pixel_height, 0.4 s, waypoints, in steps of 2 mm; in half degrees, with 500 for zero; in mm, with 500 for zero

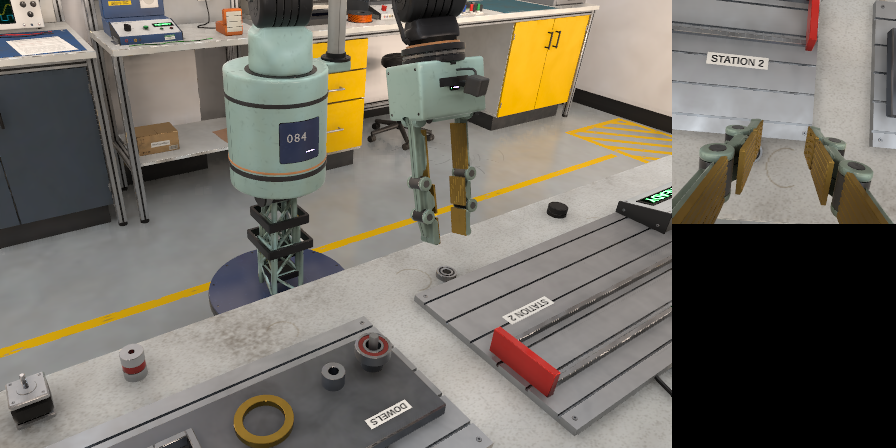R 183 410 706, 15 95 -28, -86 -1 -50, 49. Camera 1389, 2 51 86, 100 -3 0

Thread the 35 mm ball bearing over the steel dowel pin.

R450237463504497500497
